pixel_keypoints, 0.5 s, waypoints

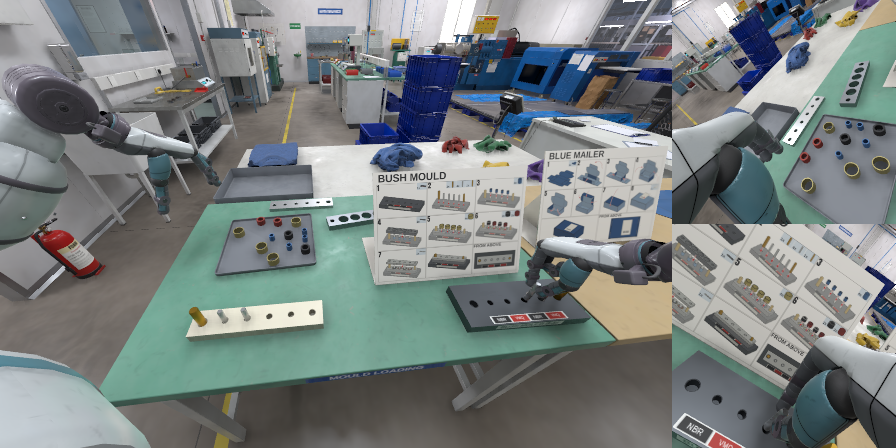R 464 138 515, -1 77 64, -8 -64 77, 0, tips 21 42 153, 24 69 156, 8 56 79. L -360 -78 555, 0 77 64, -43 57 -70, 119, tips 21 14 152, 30 -130 154, 6 -130 154. Base. Head 26 39. Camera 1374, 0 -77 -64

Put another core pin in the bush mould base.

R735536504704596502695582512t502512497i502487496m500499501 L332380500 B500500500
